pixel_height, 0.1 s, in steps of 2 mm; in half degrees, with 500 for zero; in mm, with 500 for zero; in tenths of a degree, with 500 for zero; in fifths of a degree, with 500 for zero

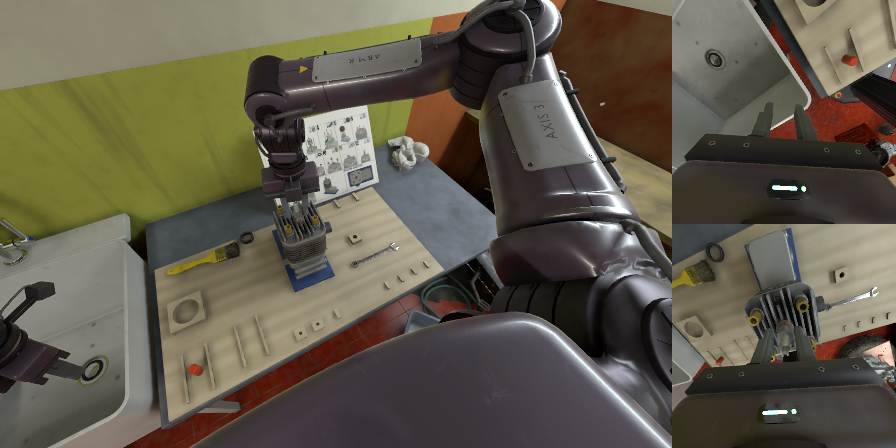R -92 451 389, 0 100 0, 97 0 23, 30. L -490 528 73, -1 100 -5, 97 0 -24, 30. Base. Head -28 52. Camera 1500, 0 79 61, 100 0 0

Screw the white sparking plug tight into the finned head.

R296210524500448500500 L066368486500500500500 B500500500
